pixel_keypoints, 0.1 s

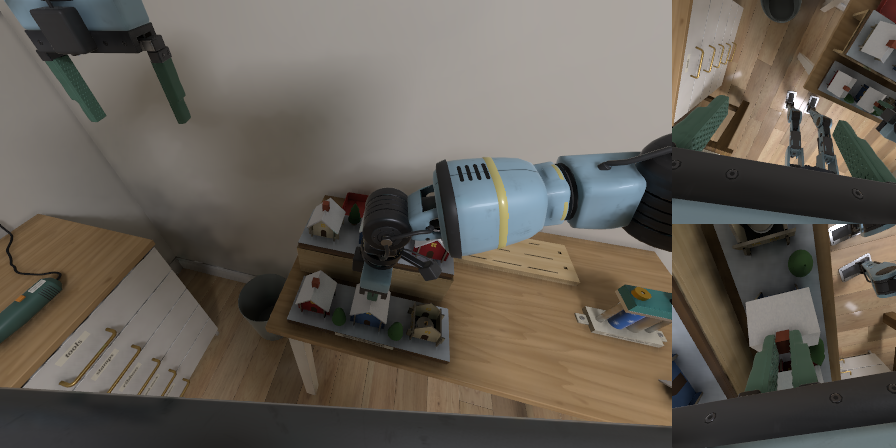R 77 136 545, 0 69 73, -26 70 -66, 14. L -266 -151 357, 0 69 73, 100 3 -3, 110. Base. Camera 1415, 0 -69 -72

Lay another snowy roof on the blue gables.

R543545500539582510534614489 L238156501 B500500500
